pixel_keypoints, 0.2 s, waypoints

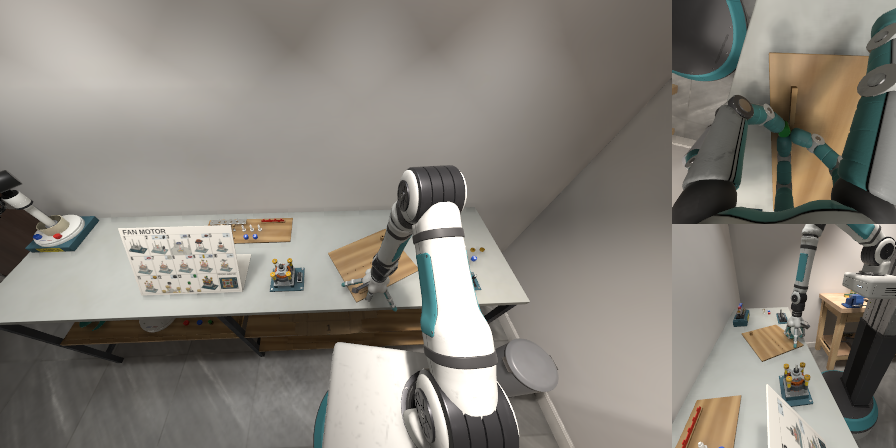R 148 279 1001, -7 58 81, 42 -72 55, 12, tips 0 -13 132, 112 -36 130, 9 13 131, -8 11 132, -113 -37 129. Base. Camera 1808, 0 -65 -76

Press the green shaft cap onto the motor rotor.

R540579498532600502534593495t500513488i495502504m492489490r508488488l507503506 B500500500
